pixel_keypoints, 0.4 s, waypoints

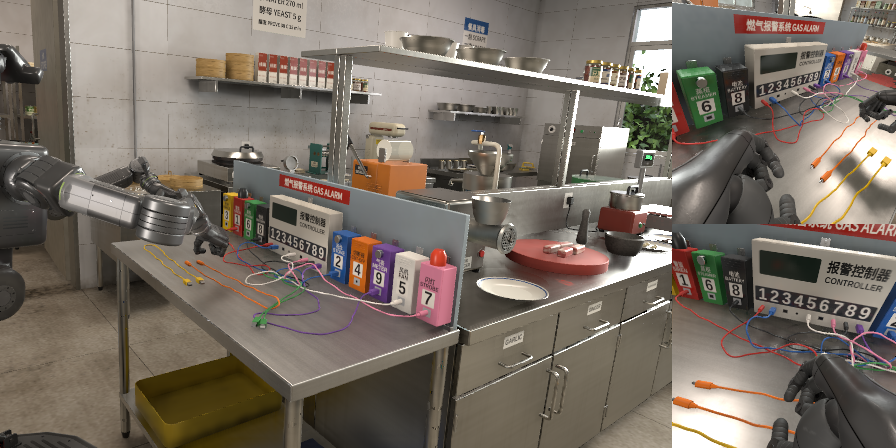R -383 89 1563, -34 74 58, 82 -7 57, 10, tips 18 29 106, 17 65 108, 7 43 74, -10 40 66, -21 40 59. L -575 -28 1788, 13 87 -47, -96 0 -26, 10, tips 17 -29 107, 17 -65 108, 6 -43 75, -10 -40 67, -22 -39 59. Base. Camera 526, 6 -98 -21

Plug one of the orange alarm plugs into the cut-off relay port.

R381498501366544499378541502t498499501i500500500m500500499r500500500l500500500 L334443500327487500339487501t499500499i500499499m500500500r500500500l500500500 B515576535
